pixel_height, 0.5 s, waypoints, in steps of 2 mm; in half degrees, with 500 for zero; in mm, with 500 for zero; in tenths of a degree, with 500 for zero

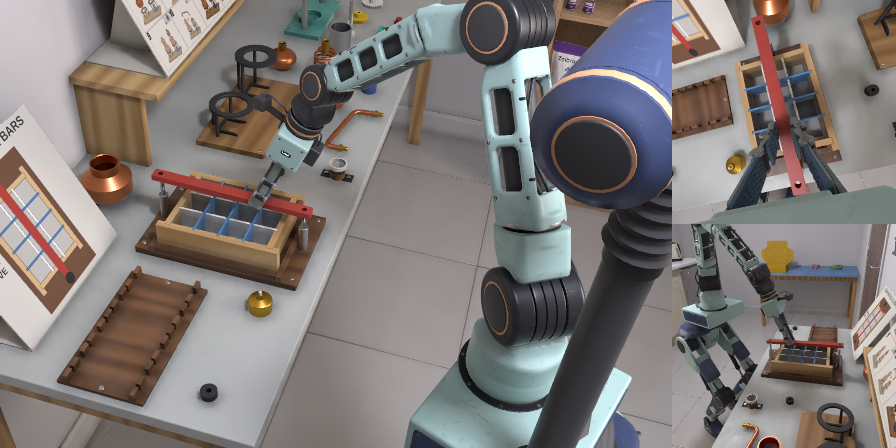R -85 916 1098, -39 92 11, 27 0 96, 21. Base. Camera 1807, 4 67 74, 100 -6 0

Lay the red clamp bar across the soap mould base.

R262193444500500500479 B500500500
